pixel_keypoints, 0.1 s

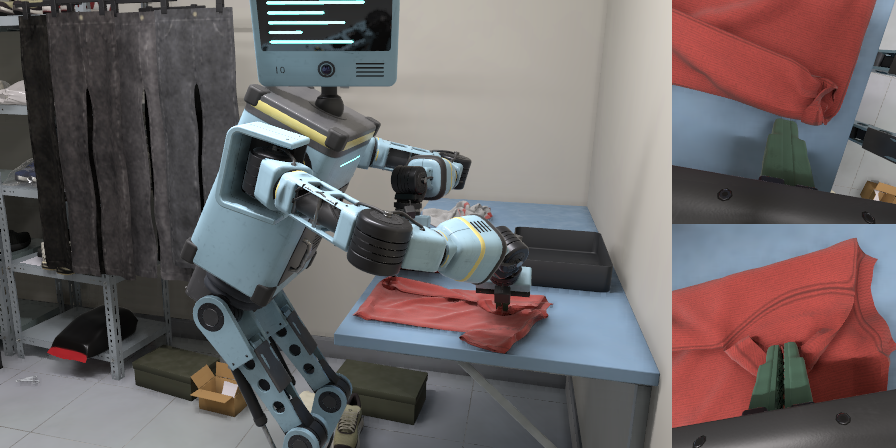R 372 180 1388, 18 62 76, 96 6 -27, 4. L 172 98 1554, -4 100 8, -96 -6 28, 0. Base. Camera 1361, 0 -97 -25

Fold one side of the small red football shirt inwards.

R665569507658614505671617504 L570485500563556500571557500 B500500500
